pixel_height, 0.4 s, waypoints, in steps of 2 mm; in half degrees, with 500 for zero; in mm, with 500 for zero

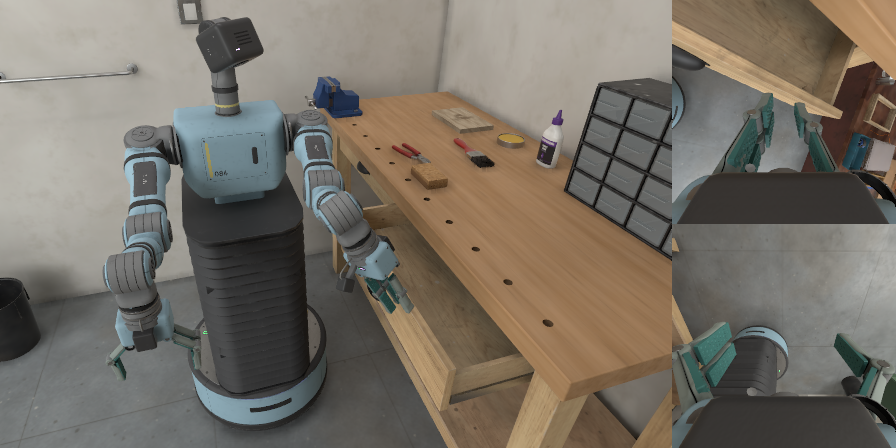R -326 670 543, 0 100 0, -96 0 -29, 120. L 124 590 638, 50 87 -1, 61 -36 -71, 27. Camera 1465, 0 54 84, 100 0 0

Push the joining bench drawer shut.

R160368397 L389325402510509491500
